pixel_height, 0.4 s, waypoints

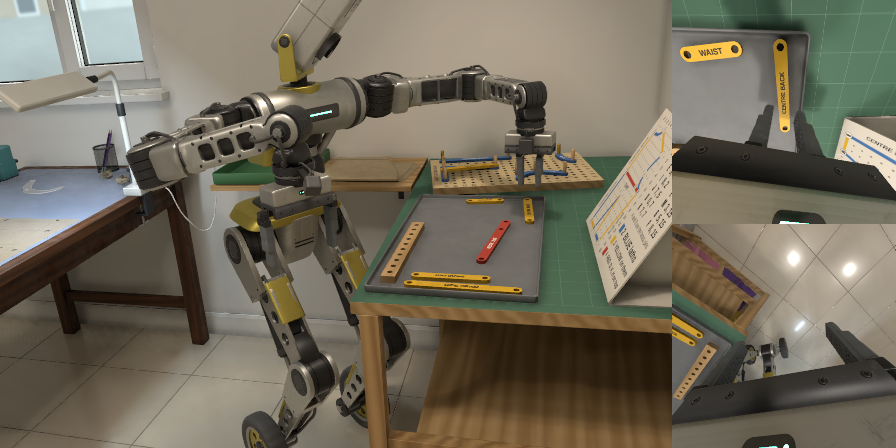R -91 401 989, 0 100 0, -81 0 -59, 110. L 434 476 1499, 0 100 0, 87 0 -50, 30. Base. Camera 564, -3 34 94, 100 9 0

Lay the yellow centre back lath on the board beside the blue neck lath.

R302248163500500500500 L528187068500468500500 B500500500
